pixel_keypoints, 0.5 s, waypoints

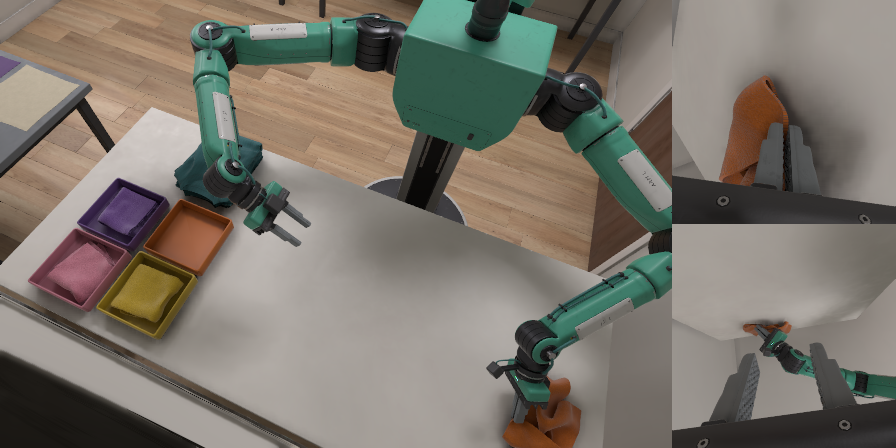R -83 19 926, 74 57 37, 38 -79 48, 44. L 428 450 943, -5 94 35, -2 -35 94, 4. Base. Camera 1049, 4 -50 -86

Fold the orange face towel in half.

R426468504462530500473497499 L699727461683777474688790474 B500500500
